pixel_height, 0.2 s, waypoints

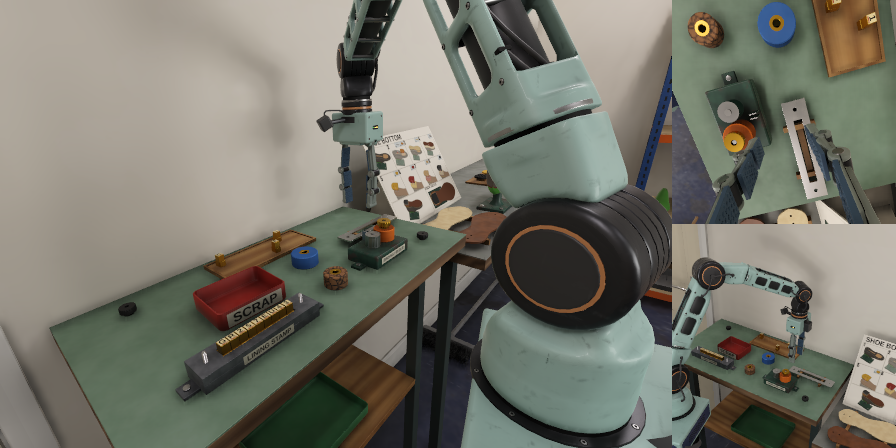R 42 223 748, 0 100 -1, -74 1 67, 56. Base. Camera 343, -2 36 93, 100 5 0

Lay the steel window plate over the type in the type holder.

R367205073501500500500 B500499500
